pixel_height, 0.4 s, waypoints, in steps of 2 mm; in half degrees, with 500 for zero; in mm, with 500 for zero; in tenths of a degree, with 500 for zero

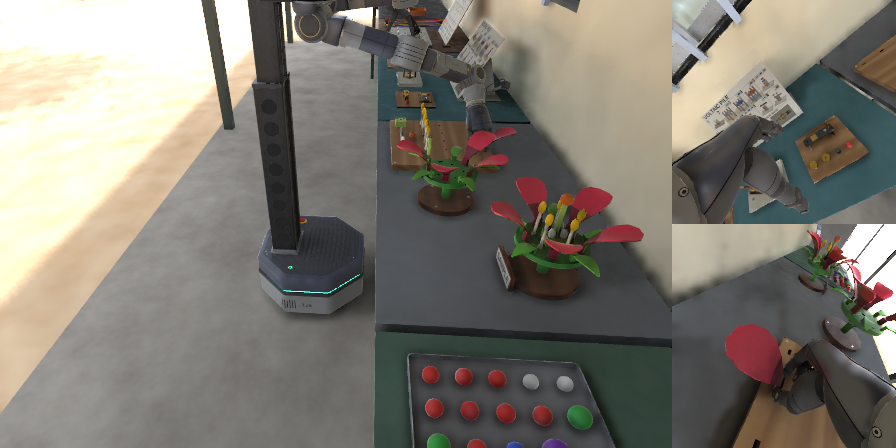R 497 638 1331, 20 98 -1, -8 0 -100, 5, tips 15 32 124, 16 60 125, 6 44 72, -10 40 64, -21 39 58. L 267 407 1947, -1 100 0, -100 -1 8, 96, tips 15 12 123, 21 -106 124, 4 -106 125, -13 -107 122, -28 -104 102. Base. Camera 1519, -1 58 81, 100 2 0

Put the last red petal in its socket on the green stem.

R485138454500500500495t501511496i502489497m500500496r500500496l501500497 L399034556 B500500500
